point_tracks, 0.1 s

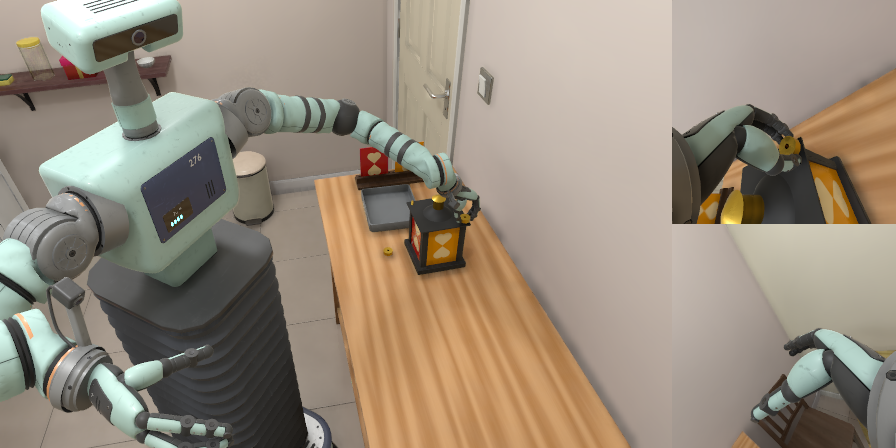R -123 166 484, 91 -6 40, 36 57 -74, 81, tips 13 -10 103, 18 89 104, 3 90 105. L 344 -16 1301, 6 78 63, -89 32 -32, 21, tips 12 -23 104, 20 -57 105, 5 -57 105. Base. Camera 1008, -6 -77 -63
0: (74.7, 415.7, 0.436)
1: (202.9, 351.0, 0.521)
2: (220.3, 434.8, 0.447)
3: (0.013, -0.010, 0.103)
4: (0.018, 0.089, 0.104)
5: (0.003, 0.090, 0.105)
10: (468.7, 179.7, 1.226)
11: (457.2, 219.5, 1.295)
12: (469.7, 214.6, 1.308)
13: (0.012, -0.023, 0.104)
14: (0.020, -0.057, 0.105)
15: (0.005, -0.057, 0.105)
base: (0.000, 0.000, 0.000)

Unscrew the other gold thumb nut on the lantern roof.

0: (75.3, 416.5, 0.435)
1: (203.4, 351.6, 0.521)
2: (221.0, 435.4, 0.446)
10: (469.0, 179.4, 1.226)
11: (461.7, 219.3, 1.293)
12: (466.1, 214.1, 1.309)
13: (0.013, -0.035, 0.101)
14: (0.019, -0.051, 0.103)
15: (0.005, -0.052, 0.103)
